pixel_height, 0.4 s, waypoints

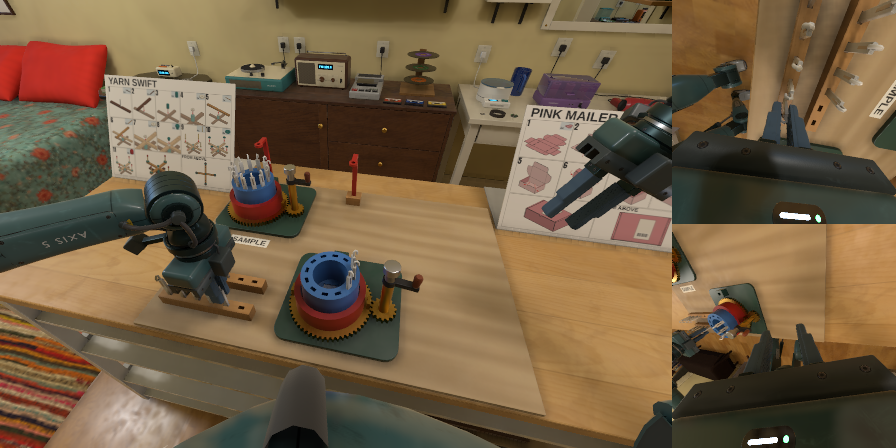R 330 266 308, -39 92 2, 91 38 -15, 34. L -209 434 286, 0 100 0, 20 0 98, 9. Base. Head -6 43. Camera 510, 0 68 73, 100 0 0

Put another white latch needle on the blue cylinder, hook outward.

R565213245500498499500 L215285098500499500491 B500500500 E501500
